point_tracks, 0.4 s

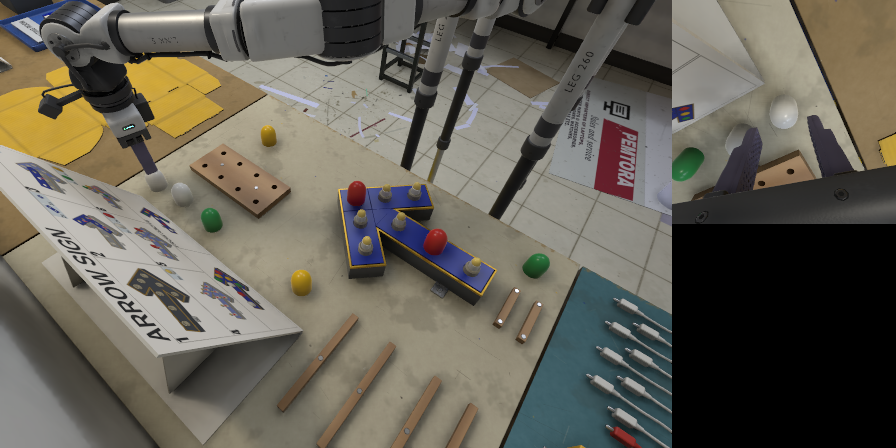R -354 -121 669, -2 60 80, -59 -65 48, 46. Base. Camera 548, 4 -60 -80
0: (112.9, 100.7, 0.573)
1: (149.6, 167.6, 0.653)
2: (137.6, 147.4, 0.685)
base: (0.000, 0.000, 0.000)

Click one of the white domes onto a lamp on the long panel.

0: (115.8, 106.7, 0.581)
1: (151.1, 172.3, 0.661)
2: (139.2, 152.0, 0.692)
